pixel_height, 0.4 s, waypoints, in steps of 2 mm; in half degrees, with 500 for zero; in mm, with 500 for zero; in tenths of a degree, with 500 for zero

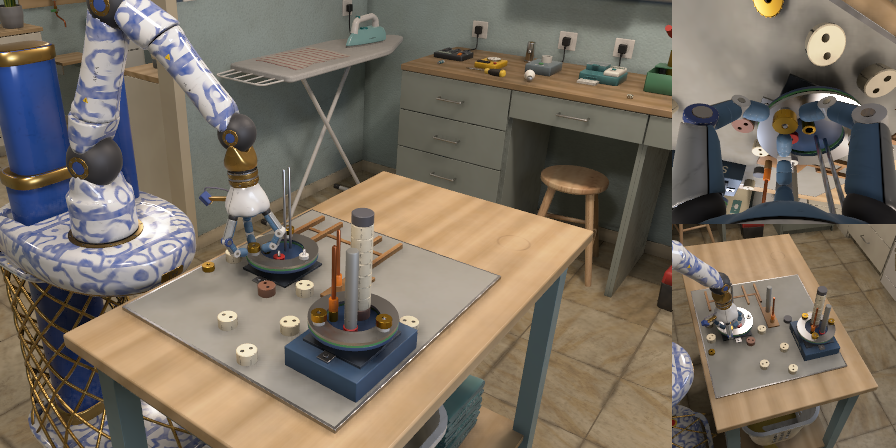R -161 646 1169, 9 99 -5, 70 -3 71, 35, tips 0 -26 133, 22 13 133, -22 13 132. Base. Camera 1538, 1 45 90, 100 -1 0

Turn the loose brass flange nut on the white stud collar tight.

R253250445504448513499t500502500i498498500m501500501 B500500500
